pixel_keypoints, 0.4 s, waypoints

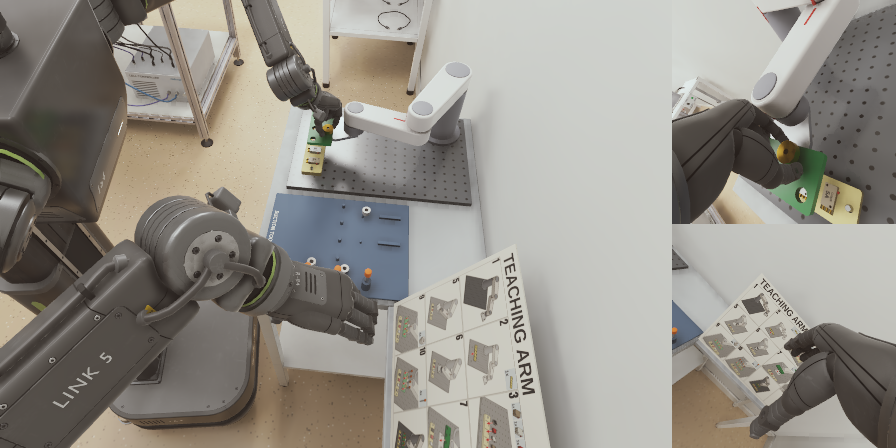R -16 103 477, -2 57 82, 100 -3 5, 81, tips 13 -10 103, 18 89 104, 3 90 105, -11 90 102, -24 88 86. L -20 -224 996, -4 59 81, -70 56 -44, 14, tips 13 -21 104, 13 -59 105, 5 -36 56, -8 -34 51, -18 -33 46. Base. Camera 807, 2 -57 -82

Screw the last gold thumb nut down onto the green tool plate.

R483560498440640499529635499t500500500 L492293495491360500492351496t500493499i500507499m500499504r500499503l500500502 B500500500
